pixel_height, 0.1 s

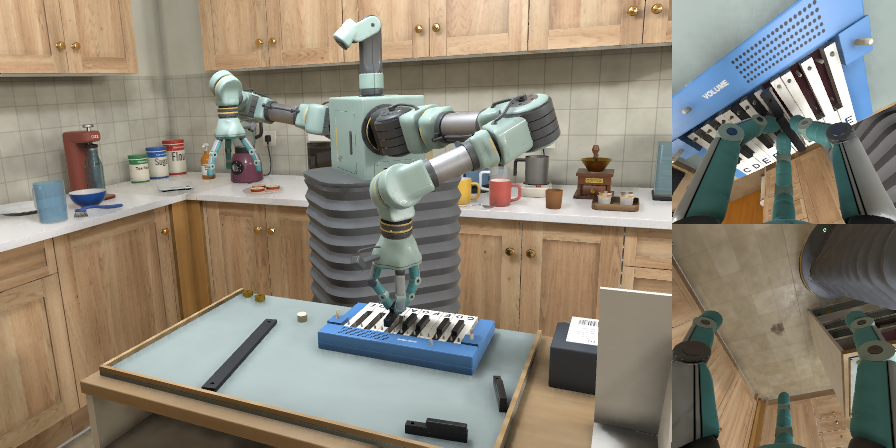R -318 228 1727, 0 100 0, 32 0 -95, 142, tips 0 -82 147, 71 41 147, -71 41 147. L 102 421 1068, 0 99 14, -89 -6 45, 13, tips 0 16 147, 12 -7 145, -11 -7 145. Base. Camera 505, -1 23 97, 100 4 0

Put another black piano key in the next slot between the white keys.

R232167277 L396304082500500500487t500494498i500504499m501505498 B500500500
